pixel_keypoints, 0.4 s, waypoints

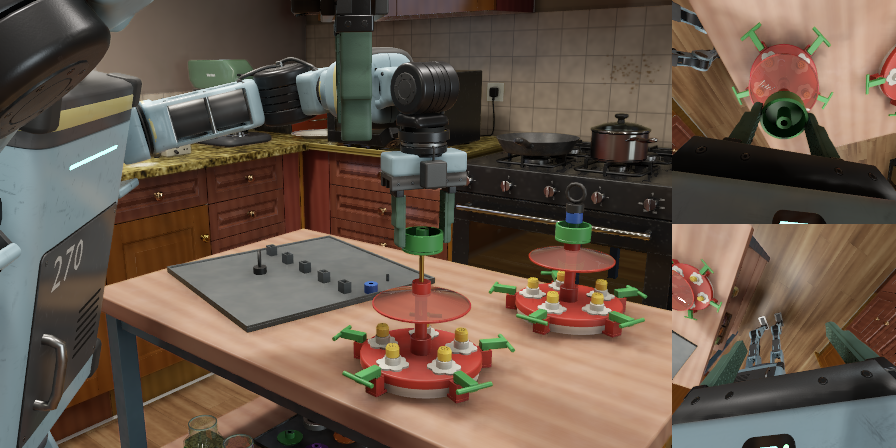R 13 -86 525, 2 97 25, 2 25 -97, 110. L 124 17 952, 2 97 25, 96 -9 25, 58. Base. Camera 473, -2 -97 -25

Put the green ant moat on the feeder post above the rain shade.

R513117500 L586399502608518501560526502 B500500500
